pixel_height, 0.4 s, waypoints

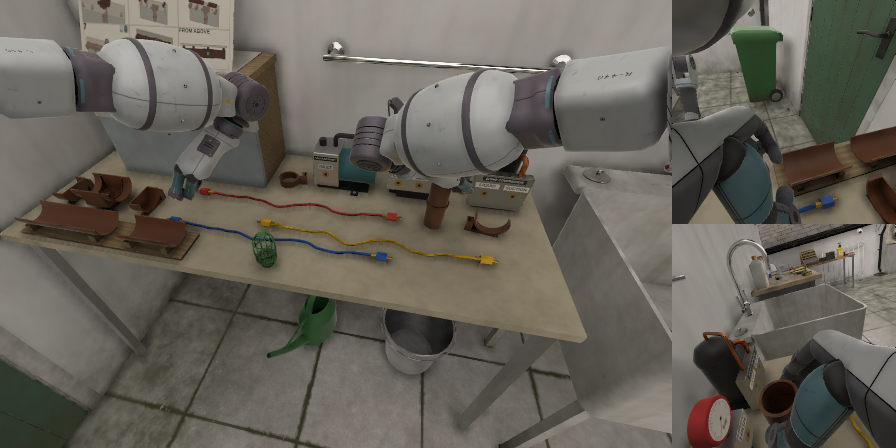R 259 437 625, 36 70 62, 87 -1 -50, 52, tips 21 19 154, 30 92 155, 6 92 155. L -348 448 601, -49 86 17, 23 -7 97, 20, tips 24 -30 133, 25 -86 135, 8 -54 93. Base. Head 16 43. Camera 592, 0 69 73, 100 0 0

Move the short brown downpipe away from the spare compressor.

R443175159500500500482t501519497i500488498m500492499 L189187144t500500499i500500500m501500500 B500500500
